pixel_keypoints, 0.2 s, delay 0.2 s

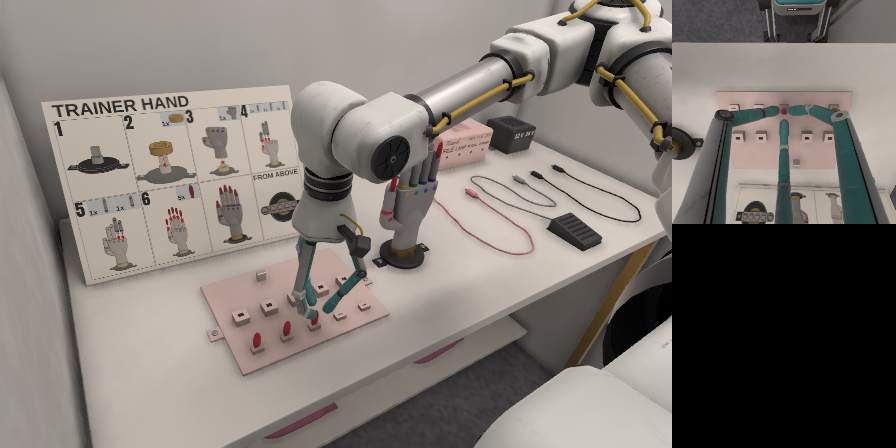R -28 124 646, -9 82 56, -100 -6 -7, 15, tips 0 -14 200, 12 7 199, -12 7 199. Camera 525, 8 -82 -56

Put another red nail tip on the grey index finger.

R485539513488632511472631513t500506499i496498500m504498500
